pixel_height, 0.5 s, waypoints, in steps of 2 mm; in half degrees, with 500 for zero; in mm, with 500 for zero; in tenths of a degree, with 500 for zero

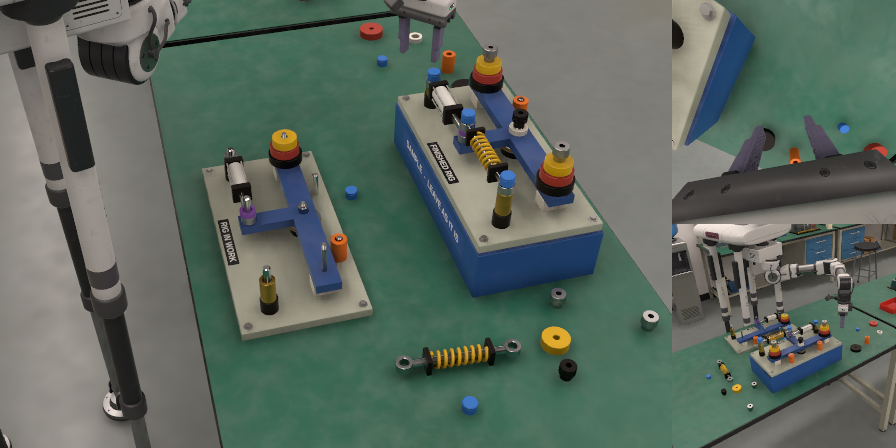R 152 917 1488, -1 100 0, -86 0 51, 54. Base. Camera 1837, 0 67 74, 100 1 0

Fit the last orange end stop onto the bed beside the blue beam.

R418048461500500500500 B510500500
